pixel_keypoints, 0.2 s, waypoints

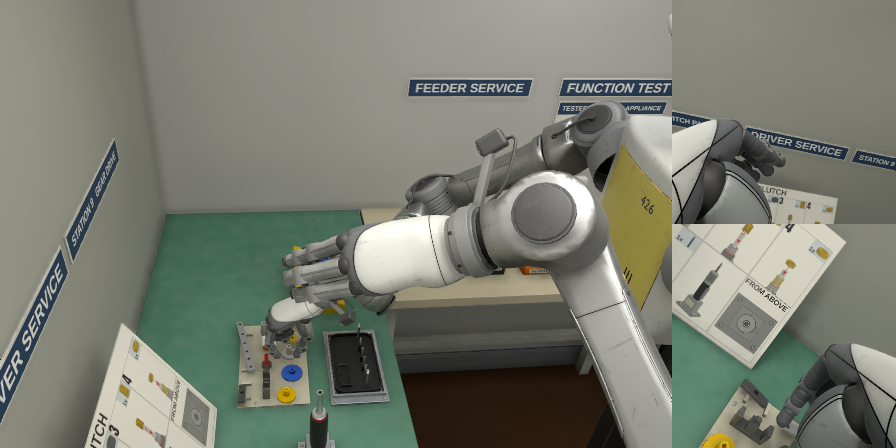R -101 263 1152, -8 83 56, -99 -1 -13, 12, tips 15 30 134, 17 70 135, 7 47 80, -11 43 71. L 11 36 625, -35 17 92, 91 -18 38, 104, tips 9 10 133, 25 -112 135, 7 -113 135, -11 -113 131. Camera 1776, 4 -82 -56

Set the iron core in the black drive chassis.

R440635501445700500432699501t500505499i500495499m500500499r500500499 L556525500557531500457564500
